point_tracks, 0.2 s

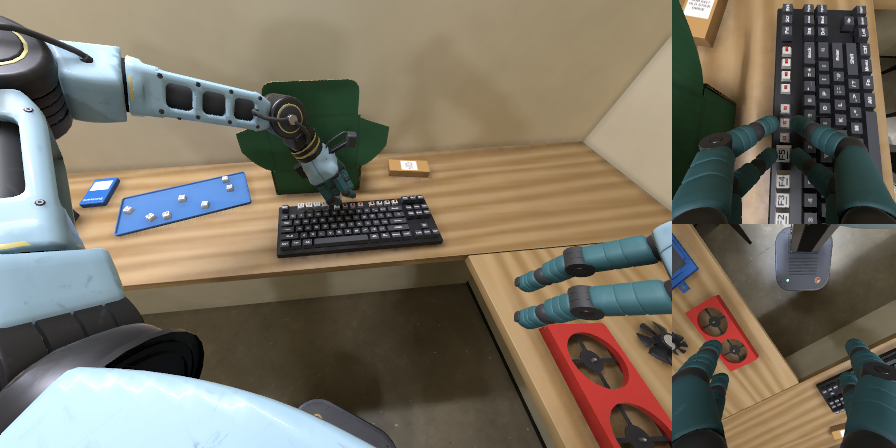R 234 87 213, 0 64 77, -91 -32 27, 112, tips 19 -66 131, 19 66 131, -19 66 131, -19 -66 131. L 17 -72 593, 50 51 71, 12 76 -63, 10, tips 19 13 131, 19 -13 131, -19 -14 131, -19 13 131. Base. Camera 1475, 0 -64 -77
0: (834.4, 244.9, 0.121)
1: (723.3, 366.0, 0.195)
2: (529.9, 297.1, 0.231)
3: (0.019, -0.066, 0.131)
4: (0.019, 0.066, 0.131)
5: (-0.019, 0.066, 0.131)
6: (-0.019, -0.066, 0.131)
10: (313.5, 155.8, 0.508)
11: (343.4, 196.4, 0.584)
12: (341.6, 187.4, 0.603)
13: (0.019, 0.013, 0.131)
14: (0.019, -0.013, 0.131)
15: (-0.019, -0.014, 0.131)
16: (-0.019, 0.013, 0.131)
base: (0.000, 0.000, 0.000)

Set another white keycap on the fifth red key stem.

0: (834.9, 245.0, 0.121)
1: (723.4, 366.1, 0.195)
2: (530.1, 297.1, 0.231)
10: (312.9, 159.7, 0.515)
11: (342.6, 199.4, 0.590)
12: (340.7, 190.3, 0.609)
13: (0.019, 0.013, 0.130)
15: (-0.019, -0.011, 0.131)
16: (-0.019, 0.010, 0.130)
